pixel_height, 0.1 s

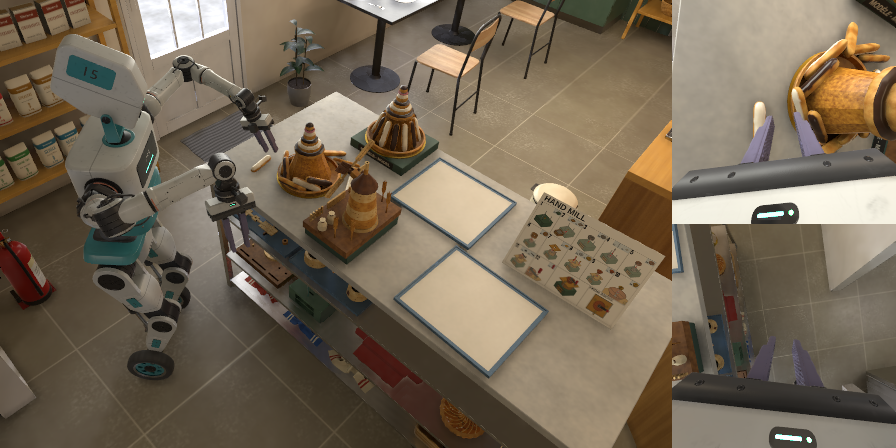R -224 1155 983, 13 97 -22, -87 0 -50, 32. L -207 1380 1714, 36 93 -1, 87 -34 -36, 37. Base. Camera 1469, 4 73 68, 100 -5 0

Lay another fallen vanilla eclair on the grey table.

R239244314 L274146095486494484500 B500500500
